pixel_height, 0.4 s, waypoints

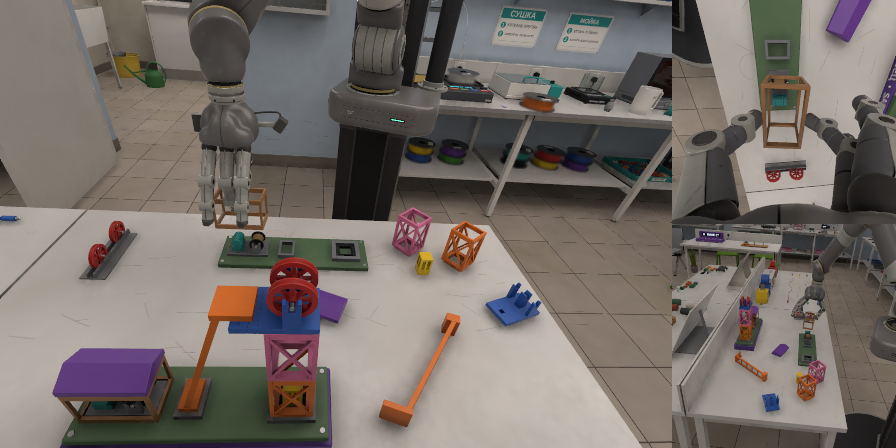R -167 357 574, 4 100 -8, -2 -8 -100, 53, tips 0 -40 176, 30 97 175, 0 37 178, -30 97 175. Camera 521, 5 59 81, 100 -8 0

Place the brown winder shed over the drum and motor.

R243201138499493499485t500506499i500500500m500491498r500500500
